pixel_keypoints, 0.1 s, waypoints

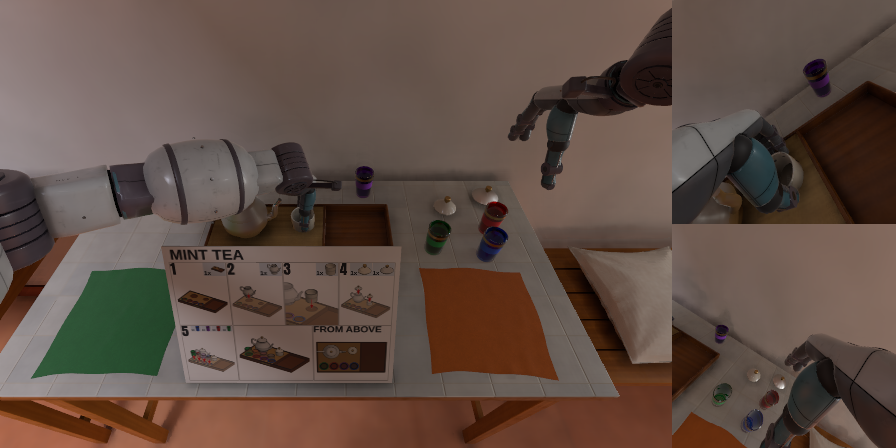R 367 -130 614, 1 66 75, 0 -75 66, 119, tips 21 -14 152, 30 130 154, 6 130 154. L -83 -23 901, -4 74 67, 0 67 -75, 53, tips 22 -19 153, 30 -91 154, 5 -94 154. Base. Head 0 49. Camera 723, 0 -66 -75

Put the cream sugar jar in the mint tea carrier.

R727303500710431501681364500t500500500i500500500m500500500 L468432501468501496470473503t500502500i500498500m500499500 B500500500 E500497
